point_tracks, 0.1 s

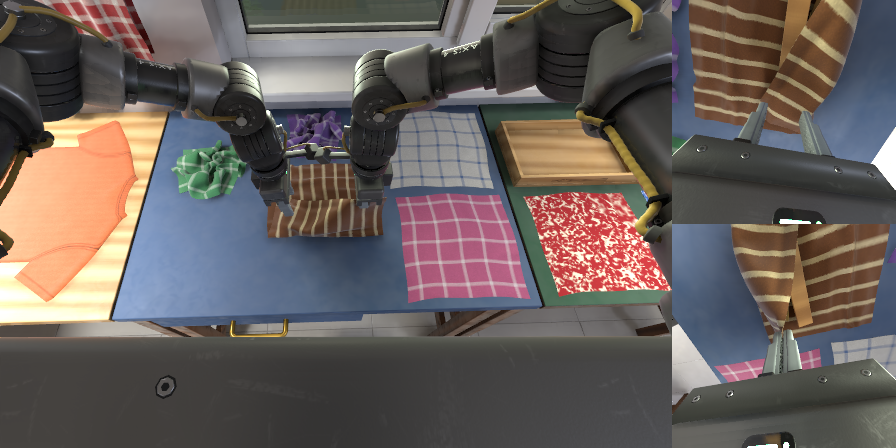R 59 -49 709, 0 46 89, -4 -89 46, 2. L -107 -51 742, 13 46 88, 5 88 -47, 45. Base. Head 0 62. Camera 1475, 0 -47 -88
0: (367.7, 165.6, 0.602)
1: (363.1, 204.6, 0.704)
2: (362.3, 195.9, 0.714)
10: (271.1, 167.5, 0.637)
11: (287.0, 212.7, 0.727)
12: (287.7, 188.0, 0.757)
base: (0.000, 0.000, 0.000)
head: (-0.001, 1.081)

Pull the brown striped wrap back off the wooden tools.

0: (368.6, 164.9, 0.586)
1: (363.8, 205.5, 0.686)
2: (362.9, 195.8, 0.697)
10: (271.1, 167.4, 0.636)
11: (287.0, 212.6, 0.726)
12: (287.7, 187.8, 0.757)
head: (-0.004, 1.082)
